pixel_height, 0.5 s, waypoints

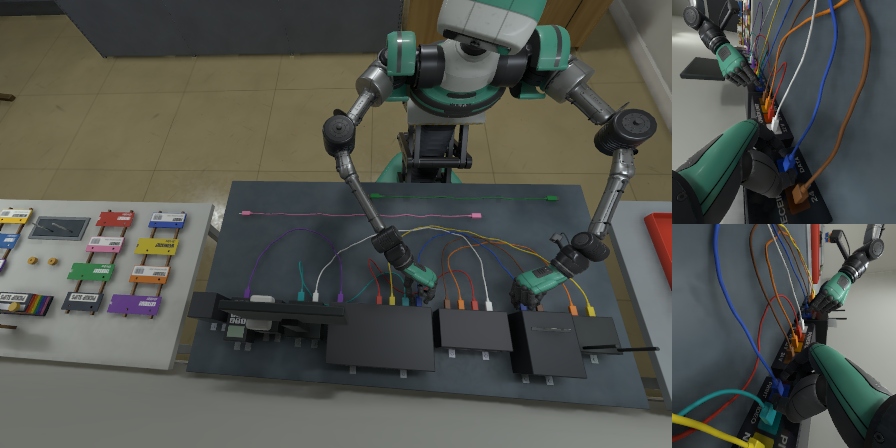R 165 890 159, -5 73 -69, 100 2 -5, 12, tips 15 28 124, 15 66 125, 7 44 69, -10 40 61, -22 39 56. L 450 891 138, -3 74 -67, 100 -2 -6, 10, tips 16 -29 124, 15 -64 125, 7 -45 64, -10 -42 57, -22 -41 52. Base. Camera 939, -8 91 41, 100 8 0

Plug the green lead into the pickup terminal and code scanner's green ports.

R420279097500500500503t500498500i500501500m499500504r500500504l501500503 L529284096500500500503t499502500i500498500m499502510r500501507l500502507 B500500500
